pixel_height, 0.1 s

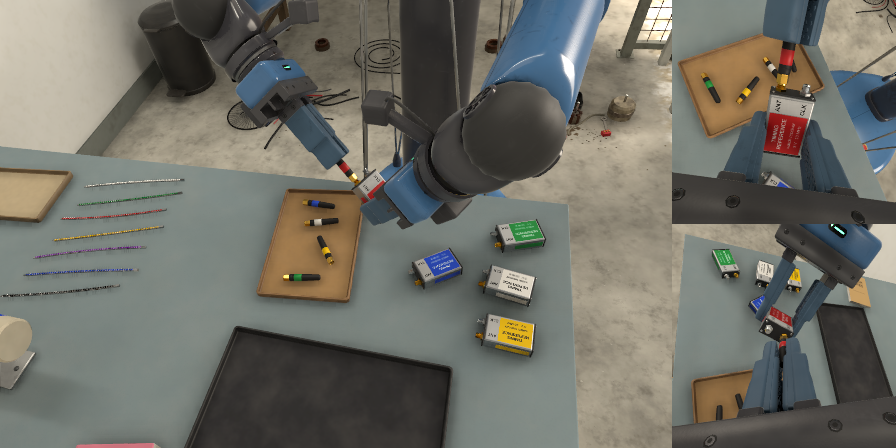R -52 386 425, 58 61 -54, -22 -52 -83, 7. L 5 434 384, -45 79 42, 68 0 73, 34. Camera 542, -10 77 63, 99 12 0

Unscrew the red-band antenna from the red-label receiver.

R331153156468467529493 L384201109500500500466
